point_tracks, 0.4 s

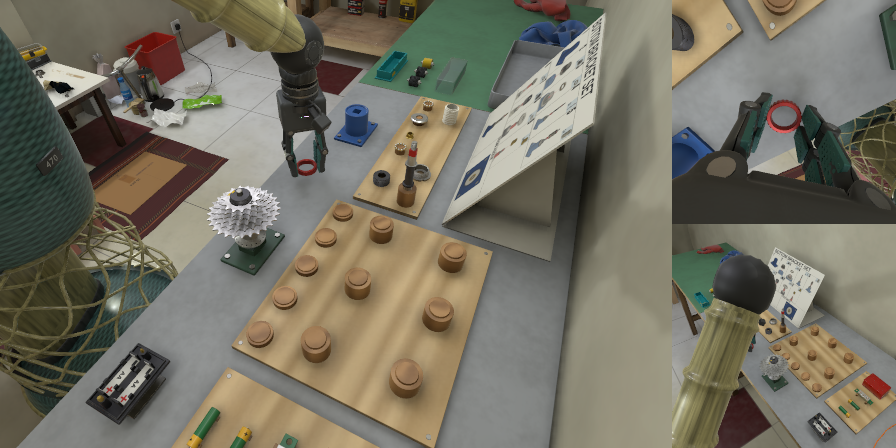R -61 -128 808, 1 68 73, -97 19 -17, 42. Camera 546, -1 -68 -73
0: (300.6, 106.1, 0.720)
1: (319.5, 156.9, 0.813)
2: (289.6, 162.0, 0.803)

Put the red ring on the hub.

0: (277.3, 95.5, 0.636)
1: (294.0, 150.0, 0.736)
2: (275.1, 163.0, 0.711)
